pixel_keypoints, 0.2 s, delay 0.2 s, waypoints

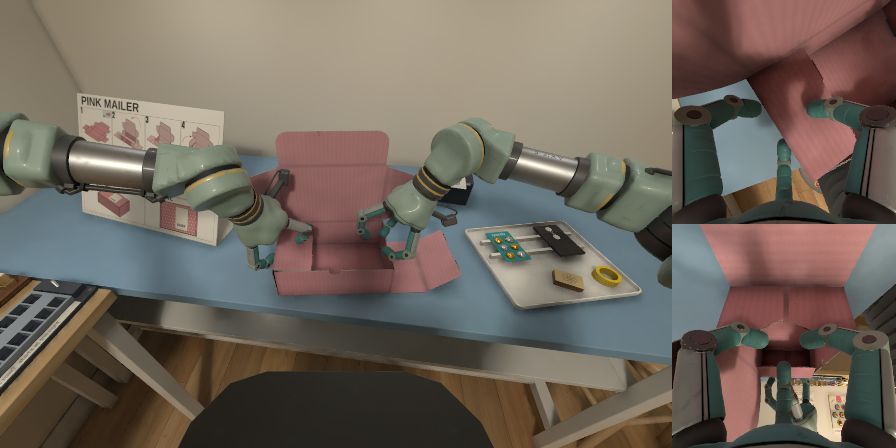R 83 38 569, -48 65 59, -43 42 -80, 40, tips 0 -27 130, 23 14 131, -26 15 132. L -109 38 571, 20 41 89, 98 -12 -17, 55, tips 0 35 136, 31 -18 137, -31 -18 136. Base. Head 0 41. Camera 477, 0 -75 -66

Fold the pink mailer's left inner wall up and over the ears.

R576472515543521514534544504t500497503i503501501m500500500 L436511552464526572432527546t500499500i499500500m500500500 B500500500 E501500
